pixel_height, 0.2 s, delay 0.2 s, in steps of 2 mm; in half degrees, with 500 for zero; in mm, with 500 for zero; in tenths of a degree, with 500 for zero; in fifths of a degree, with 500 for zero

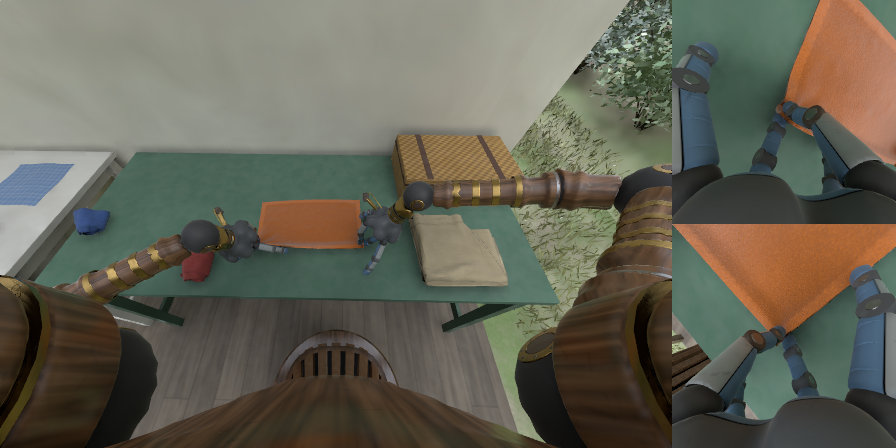R 104 722 403, -43 90 0, 90 43 0, 0, tips 0 -10 182, 116 0 177, 0 8 183, -115 0 177. L -295 722 395, 11 90 42, 23 -44 87, 0, tips 0 11 182, 116 0 177, -2 -8 183, -116 0 177. Base. Head 0 56. Camera 1553, 0 83 56, 100 0 0

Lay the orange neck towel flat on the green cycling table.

R367240418500500500524t500489496i529500481m499518498r473500484 L252245418500500500525t500510496i528500484m502481498r472500483 B500500500
